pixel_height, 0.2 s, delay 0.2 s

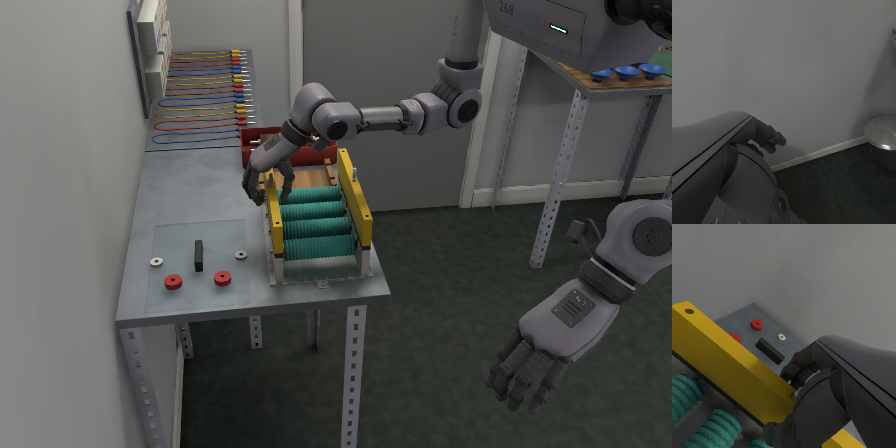R -123 717 1103, 0 100 -2, -97 0 -26, 39, tips 15 19 124, 23 74 125, 5 74 125, -13 74 122, -34 74 109. L 269 601 529, 0 100 0, 88 0 47, 96, tips 15 12 123, 26 -105 124, 5 -106 125, -16 -106 122, -40 -102 103. Base. Camera 836, 1 58 81, 100 -2 0

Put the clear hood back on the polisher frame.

R270191131500500500501t500500500i500500500m500501500r500501500l500501500 L532369235 B500500500
